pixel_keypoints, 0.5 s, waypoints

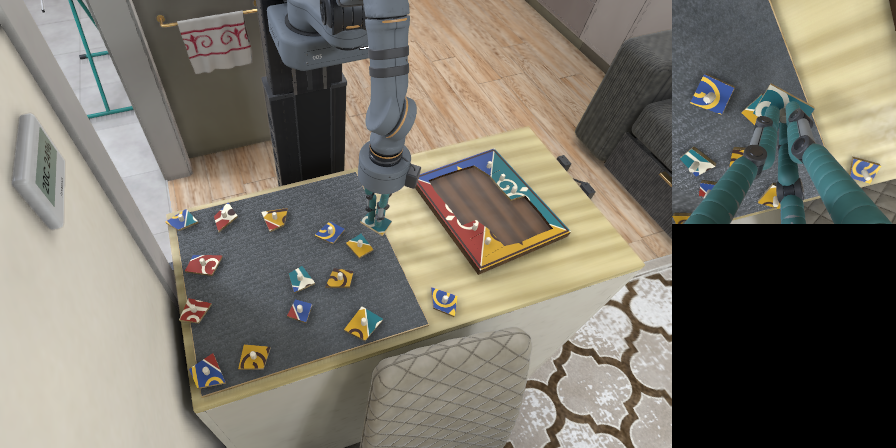R 93 -15 1046, -1 59 80, 79 -49 37, 10. Base. Camera 921, 0 -59 -81

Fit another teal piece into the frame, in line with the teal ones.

R638413528622468529630464522 B500500500
